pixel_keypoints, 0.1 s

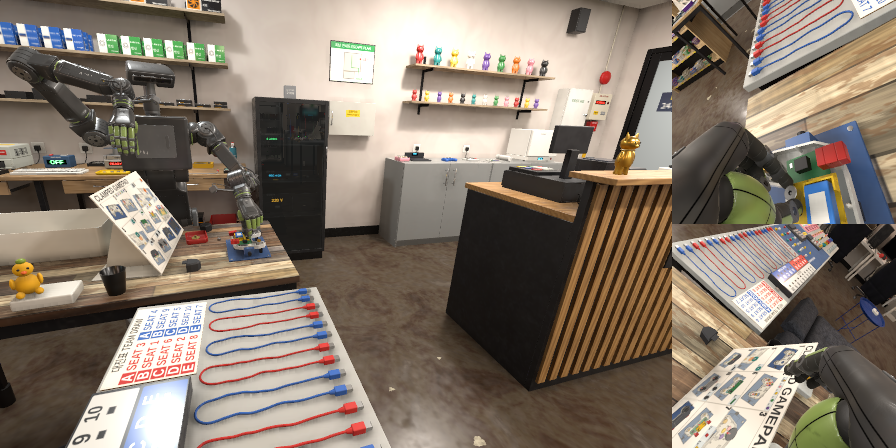R -716 -263 1105, -4 95 32, 41 31 -86, 96, tips 15 -12 123, 21 106 124, 4 106 125, -13 107 122, -28 104 102. L -336 41 1196, -4 94 32, -63 -28 73, 3, tips 15 -34 125, 16 -60 126, 6 -44 74, -10 -40 66, -22 -39 59. Base. Camera 1244, 4 -95 -32

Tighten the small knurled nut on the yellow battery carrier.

R291333501 L410469500411514497412515503t505465482i507533482m500500497r500500497l501499498 B500500500
